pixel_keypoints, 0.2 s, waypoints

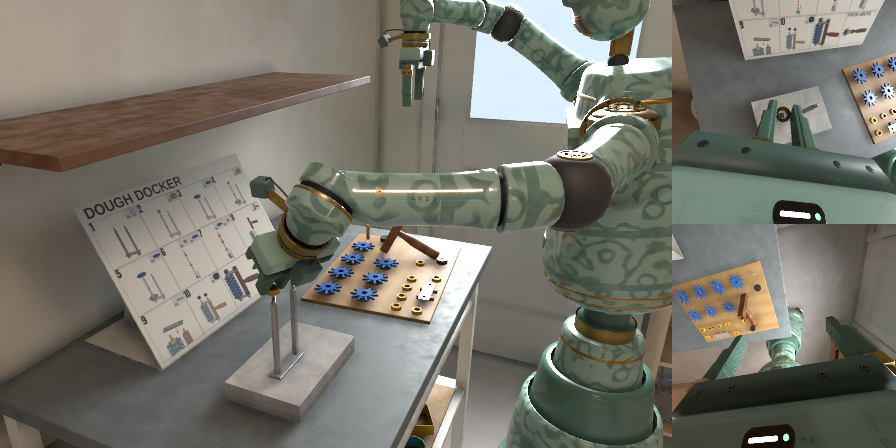R 190 -311 1337, 1 93 36, 36 -34 87, 110. L -92 85 782, -39 54 75, 79 -23 57, 20. Base. Camera 552, -1 -93 -36

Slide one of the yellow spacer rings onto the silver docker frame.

R577235500 L463526502445585498427594506 B500500500
